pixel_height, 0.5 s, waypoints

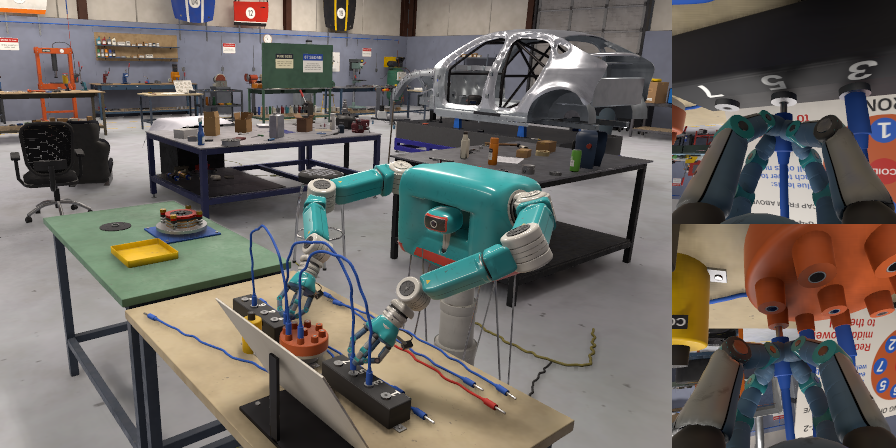R -114 680 1447, -34 72 -61, 24 -56 -80, 7, tips 0 -5 119, 4 0 120, 0 15 121, -17 0 121. L 68 711 1265, -63 74 -25, 74 48 -47, 6, tips 0 3 119, 6 0 120, 0 -16 122, -15 0 122. Base. Camera 803, 1 28 96, 100 -2 0

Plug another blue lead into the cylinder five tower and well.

R288323099501500500493t500518486i471500472m500469475r534500474 L356369068501500499495t500482485i469500471m500534472r534500472 B500500500
